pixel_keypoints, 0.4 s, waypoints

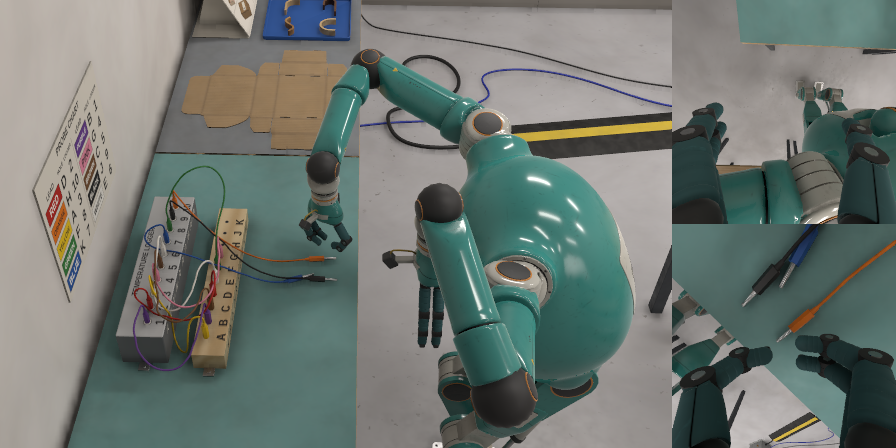R -19 50 1980, 4 74 67, -80 -38 46, 22, tips 0 -20 129, 12 19 130, -12 19 131. L 160 142 1451, 0 72 69, 4 -69 72, 126, tips 0 75 145, 12 -74 147, -12 -74 147. Base. Camera 1449, 0 -73 -69

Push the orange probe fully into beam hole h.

R483469498487534497481517501t500500500i500500500m500500500 L595550500 B500500500
